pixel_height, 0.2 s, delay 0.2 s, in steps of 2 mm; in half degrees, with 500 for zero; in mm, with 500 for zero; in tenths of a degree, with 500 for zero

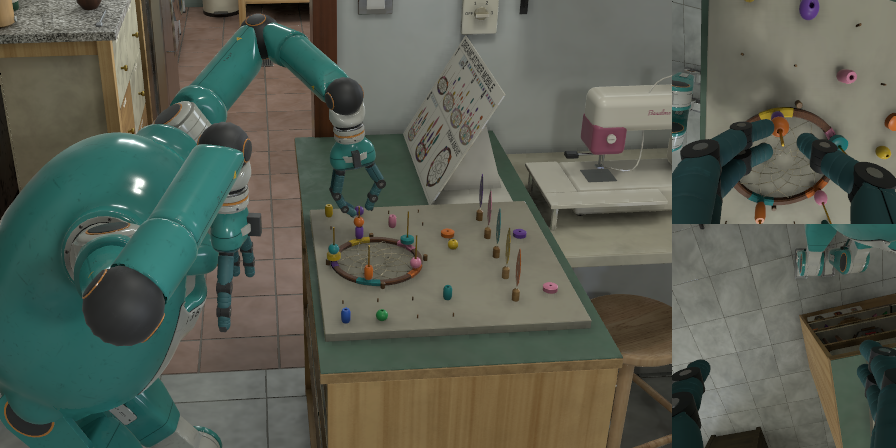R -156 771 1231, 0 100 0, 9 0 100, 126, tips 0 -75 146, 12 74 147, -12 74 147. L 42 891 1752, 13 99 -1, 97 -12 22, 20, tips 0 20 146, 12 -17 147, -12 -17 146. Base. Camera 1826, 0 47 88, 100 1 0

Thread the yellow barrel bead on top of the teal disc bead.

L347182480500500507513t500506500i500491500m500493500
